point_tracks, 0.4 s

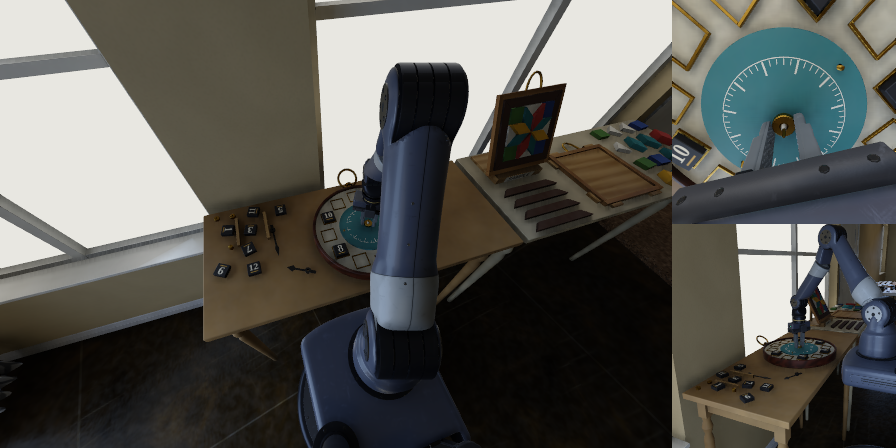R 110 -8 845, 0 58 81, 97 20 -14, 27. Base. Camera 734, 0 -58 -81
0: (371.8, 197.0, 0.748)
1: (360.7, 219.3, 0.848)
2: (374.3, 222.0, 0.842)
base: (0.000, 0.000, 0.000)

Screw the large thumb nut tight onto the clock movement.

0: (372.1, 197.3, 0.749)
1: (365.3, 219.1, 0.850)
2: (369.8, 222.5, 0.842)
